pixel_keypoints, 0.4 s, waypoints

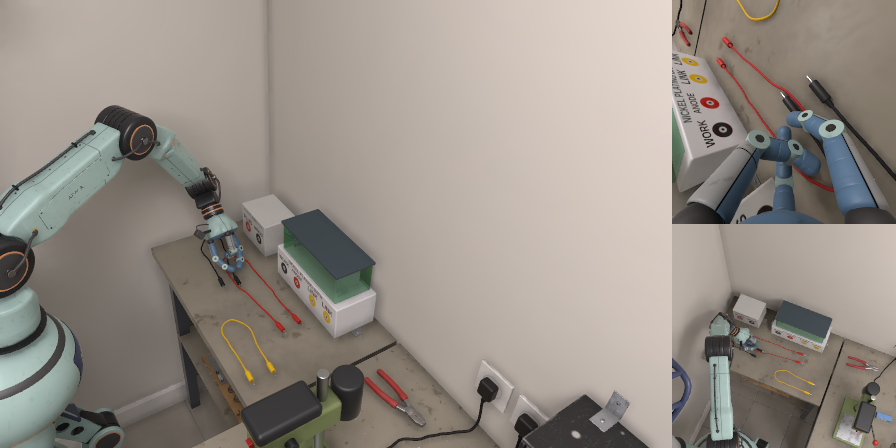R -282 116 1535, 39 92 1, -50 20 84, 19, tips 0 29 103, 10 6 147, -10 6 147. Camera 1047, 6 -81 -58

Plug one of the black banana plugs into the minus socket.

R388507509400568504397569501t500500500i500500500m500499500
